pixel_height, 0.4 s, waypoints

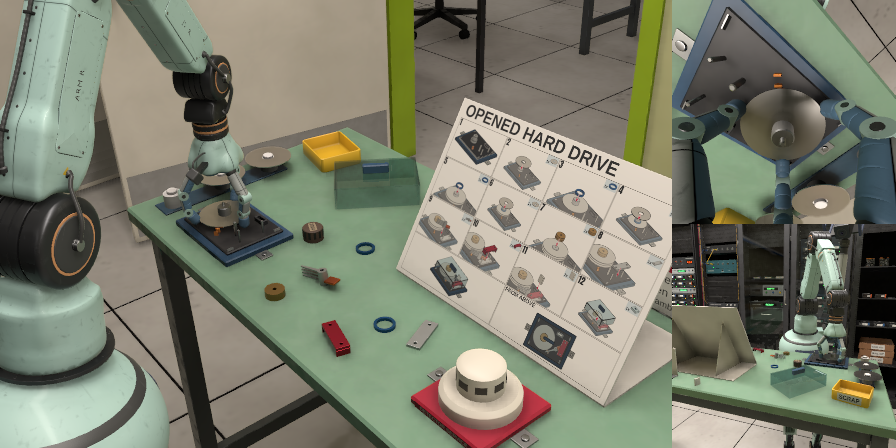R -245 715 1257, 1 100 0, -72 0 70, 86, tips 0 -53 147, 44 24 146, -44 23 146. Base. Camera 748, -3 51 86, 100 6 0

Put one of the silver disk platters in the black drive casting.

R223209034500500500498t500500500
